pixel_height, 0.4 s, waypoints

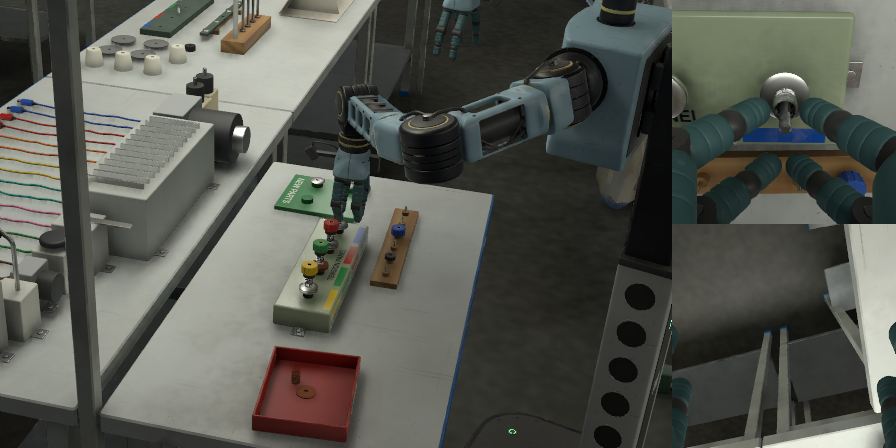R 303 696 2149, 0 100 0, -48 0 -88, 112, tips 19 -66 131, 19 66 131, -19 66 131, -19 -66 131. L 77 894 1717, 0 100 0, 22 0 97, 15, tips 19 16 131, 19 -15 130, -19 -9 130, -19 9 130. Base. Camera 981, 3 47 88, 100 -6 0

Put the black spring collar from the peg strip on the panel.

R456044284500500500500 L355195124500500500512t500506500i500494500m500488500r500512500 B500500500
